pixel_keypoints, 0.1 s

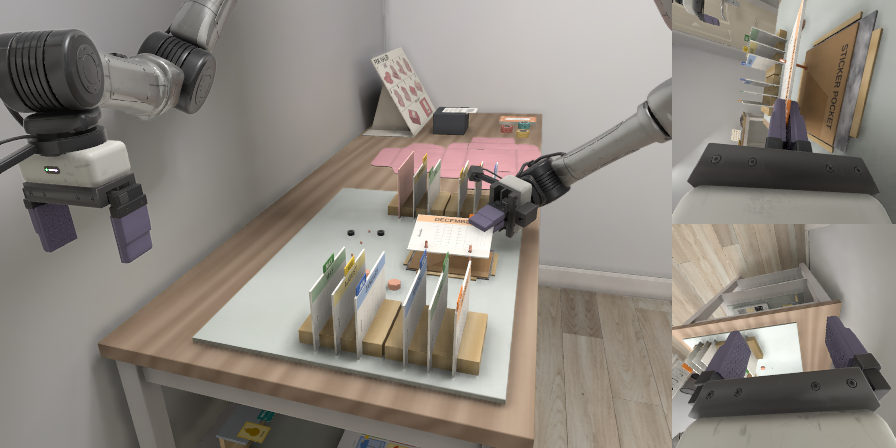R -256 17 544, 6 91 40, -94 -9 34, 94. L 257 2 907, -80 47 -38, 15 77 62, 3. Base. Camera 1224, -6 -91 -40

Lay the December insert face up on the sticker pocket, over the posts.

R231356500 L686467507643518505642507509 B500500500
